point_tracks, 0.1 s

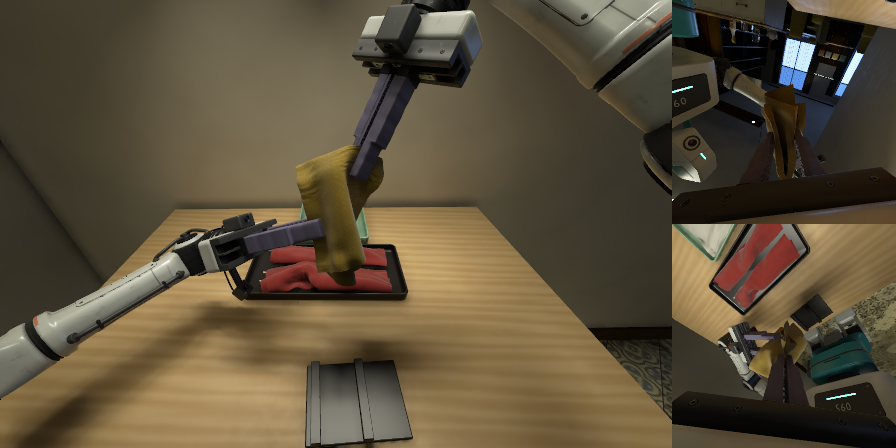R 26 -69 317, -41 89 20, 65 45 -61, 3. L -20 2 352, 88 -20 -42, 38 -22 90, 35. Base. Head 0 34. Camera 453, 0 -82 -57
0: (402.1, 68.4, 0.292)
1: (350.0, 164.2, 0.324)
2: (363.2, 170.1, 0.310)
10: (254.3, 239.9, 0.402)
11: (328.7, 220.4, 0.376)
12: (311.4, 229.6, 0.327)
base: (0.000, 0.000, 0.000)
head: (0.000, 0.601)

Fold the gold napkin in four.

0: (402.2, 68.5, 0.292)
1: (349.4, 163.9, 0.325)
2: (364.0, 170.4, 0.309)
10: (252.4, 240.6, 0.399)
11: (326.3, 221.5, 0.370)
12: (310.9, 229.7, 0.327)
head: (0.001, 0.603)
